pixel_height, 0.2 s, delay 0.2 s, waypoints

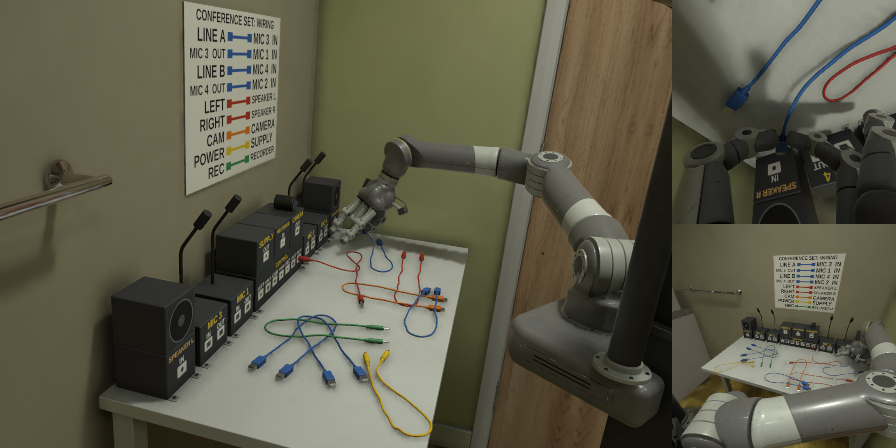R 111 531 1604, -35 93 13, -65 -14 -74, 8, tips 0 -19 158, 30 108 170, 0 13 160, -30 95 177. Camera 574, 2 30 95, 100 -7 0

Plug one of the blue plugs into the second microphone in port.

R359230046498498502492t500504498i500495503m500495498r500500499
